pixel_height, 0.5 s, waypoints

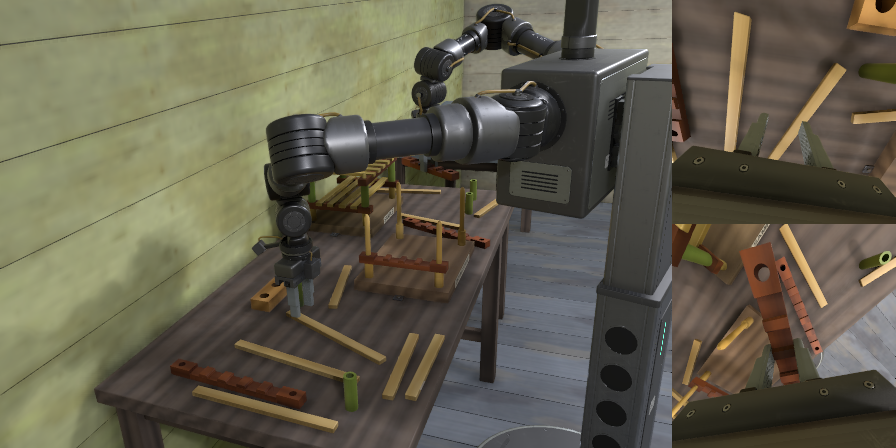R 238 488 1651, 0 100 1, 85 0 53, 28. L -110 633 1138, 1 100 0, 49 0 87, 44. Base. Camera 715, -2 37 93, 100 6 0

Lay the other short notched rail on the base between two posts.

R429169235499447499472 L265333054500504501500 B500500500
